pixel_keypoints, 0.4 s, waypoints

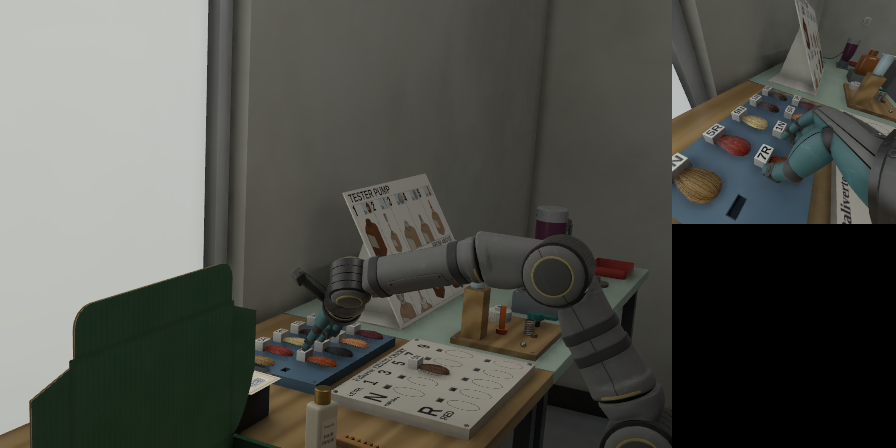R -35 202 1483, -54 73 43, 49 -14 86, 26, tips 13 12 104, 12 66 106, 5 36 62. Base. Camera 521, 5 -98 -19

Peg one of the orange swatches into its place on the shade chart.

R507615507466690510476681503t500507500i500490500m500500500 B500500500
